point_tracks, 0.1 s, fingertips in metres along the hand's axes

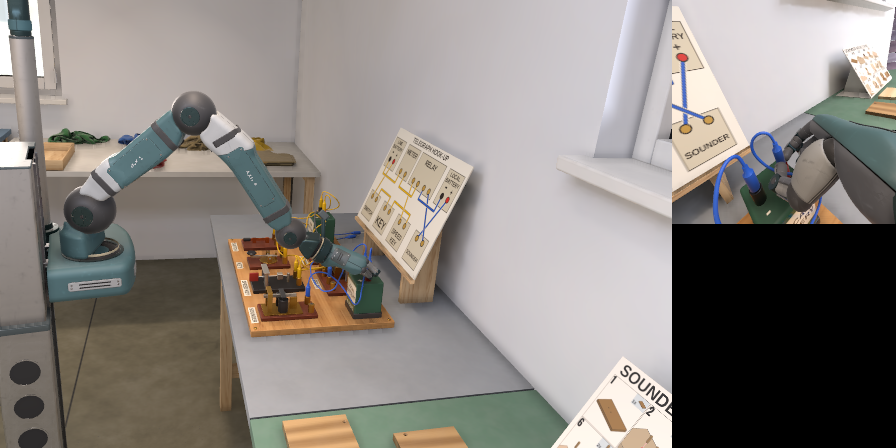R 87 125 1527, 52 41 75, 72 27 -65, 0, tips 19 36 106, 19 56 108, 7 45 63. Base. Camera 755, 7 -94 -33
0: (345.1, 254.3, 1.437)
1: (366.2, 270.6, 1.534)
2: (372.1, 273.1, 1.521)
3 thumb: (0.019, 0.036, 0.106)
4 index: (0.019, 0.056, 0.108)
5 middle: (0.007, 0.045, 0.063)
base: (0.000, 0.000, 0.000)

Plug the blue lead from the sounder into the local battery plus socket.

0: (345.4, 254.2, 1.438)
1: (366.3, 270.5, 1.534)
2: (372.2, 273.0, 1.522)
3 thumb: (0.019, 0.048, 0.099)
4 index: (0.021, 0.045, 0.100)
5 middle: (0.007, 0.044, 0.068)
